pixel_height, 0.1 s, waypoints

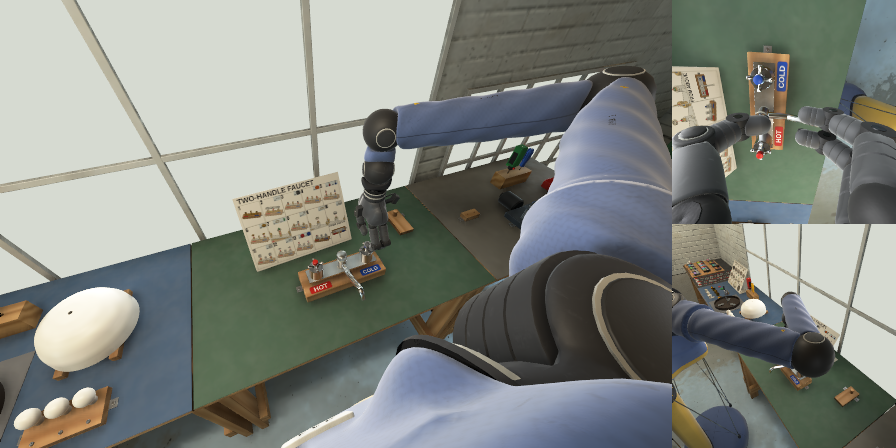R 100 616 539, -1 100 1, 38 1 -93, 30, tips 0 -27 159, 15 26 160, -15 25 160. Base. Camera 863, 0 71 70, 100 0 0

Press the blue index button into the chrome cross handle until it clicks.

R367239253499501500499t500500500i500500500m500500500 B500500500
